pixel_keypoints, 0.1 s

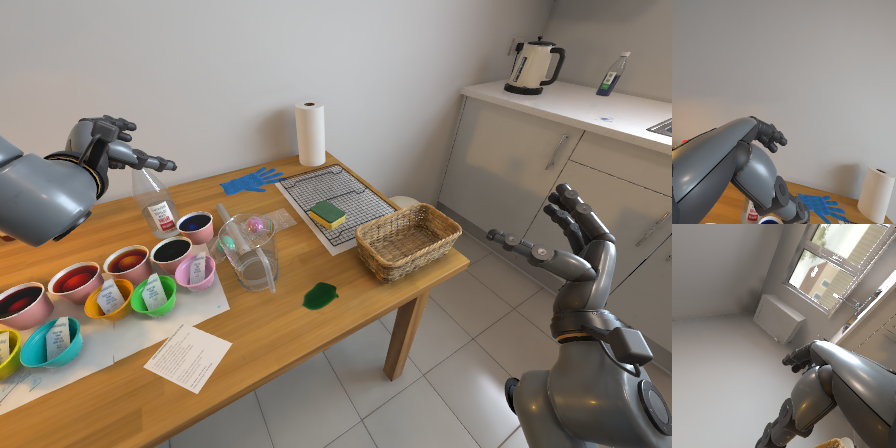R 273 -10 390, -47 -68 56, 87 -48 14, 96, tips 17 -13 122, 29 106 124, 6 107 125, -18 107 121. L -324 -129 474, 27 -17 95, 79 60 -12, 84, tips 17 3 124, 28 -97 125, 6 -97 125, -13 -40 67. Camera 548, 0 -77 -64

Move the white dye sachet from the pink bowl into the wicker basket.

R780590500 L242389565336437553301379555t500500500i500500500m500499500r500500499
